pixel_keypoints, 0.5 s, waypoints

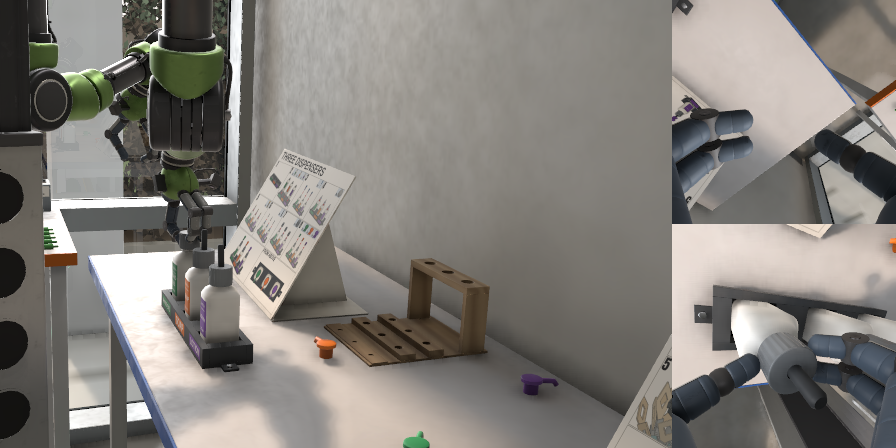R -264 38 1408, 20 97 -11, 60 -21 -77, 34, tips 0 -26 128, 12 26 131, -12 25 131. L -417 -130 1625, -5 98 20, -90 -13 41, 45, tips 0 32 130, 12 -31 131, -12 -31 131. Base. Camera 464, 5 -98 -20

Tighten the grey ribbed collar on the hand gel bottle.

R329438466338539482372516522t500493501i500505500m500507500 L301319500290404499312408501t500500500i500500499m500500499 B500500500
